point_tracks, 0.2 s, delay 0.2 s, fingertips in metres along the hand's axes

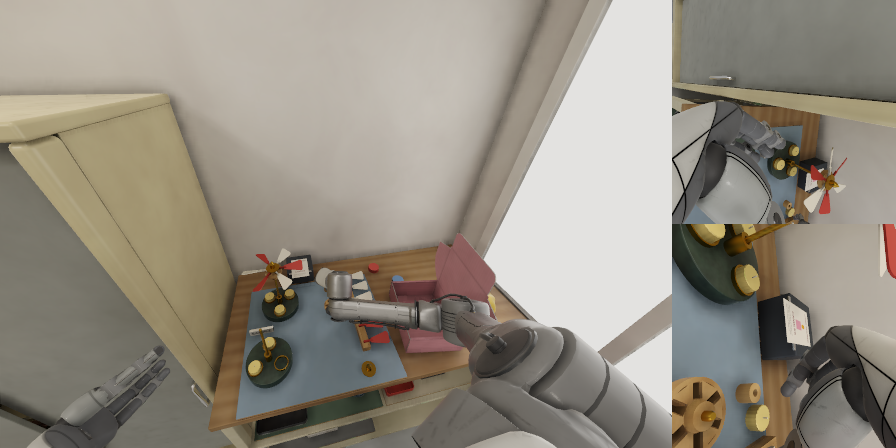R -15 250 907, 33 44 84, -80 -34 50, 35, tips 13 15 134, 16 84 135, 7 47 80, -11 44 71. L -321 235 391, 41 -50 76, 50 -58 -65, 104, tips 9 10 133, 25 -112 135, 6 -113 135, -11 -113 131. Base. Camera 1626, 0 -83 -56
0: (319.6, 277.8, 0.807)
1: (336.6, 288.0, 0.893)
2: (325.9, 281.5, 0.921)
3 thumb: (0.013, 0.015, 0.134)
4 index: (0.016, 0.084, 0.135)
5 middle: (0.007, 0.047, 0.080)
6 ring: (-0.011, 0.044, 0.071)
10: (58.1, 443.3, 0.300)
11: (150.1, 350.1, 0.351)
12: (152.1, 363.5, 0.431)
13 thumb: (0.009, 0.010, 0.133)
14 index: (0.025, -0.112, 0.135)
15 middle: (0.006, -0.113, 0.135)
16 ring: (-0.011, -0.113, 0.131)
base: (0.000, 0.000, 0.000)

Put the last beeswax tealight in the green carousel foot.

0: (322.1, 267.1, 0.899)
1: (338.5, 278.8, 0.977)
2: (330.3, 272.1, 1.009)
3 thumb: (0.013, 0.017, 0.134)
10: (58.2, 442.8, 0.300)
11: (150.1, 349.8, 0.352)
12: (152.1, 363.3, 0.431)
